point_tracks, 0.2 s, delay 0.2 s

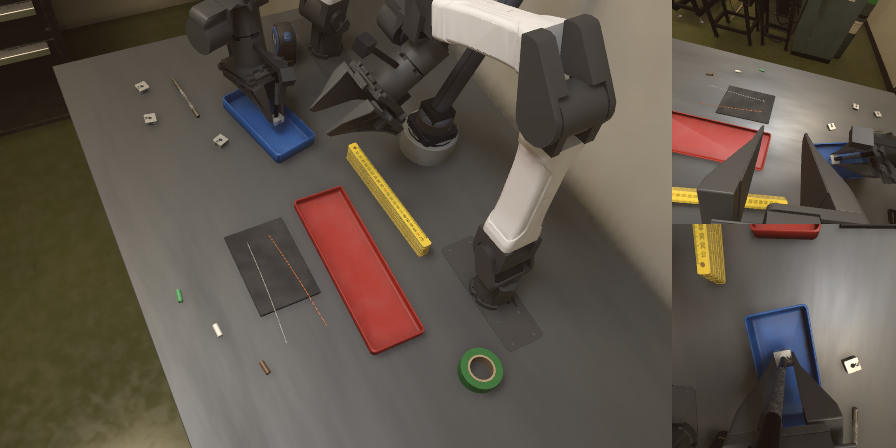R -106 -192 1086, 9 72 68, -76 50 -42, 19. L -16 -157 917, -74 62 25, -48 -75 45, 50. Camera 858, 10 -55 -83
0: (262.4, 50.6, 1.004)
1: (283.1, 108.7, 1.095)
2: (265.0, 118.2, 1.078)
10: (386.0, 60.3, 0.886)
11: (313.1, 100.7, 0.932)
12: (335.6, 132.8, 0.901)

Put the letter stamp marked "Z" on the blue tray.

0: (263.1, 51.0, 1.008)
1: (281.2, 110.2, 1.096)
2: (267.7, 117.1, 1.084)
10: (386.0, 60.3, 0.887)
11: (313.1, 100.7, 0.933)
12: (335.6, 132.8, 0.901)
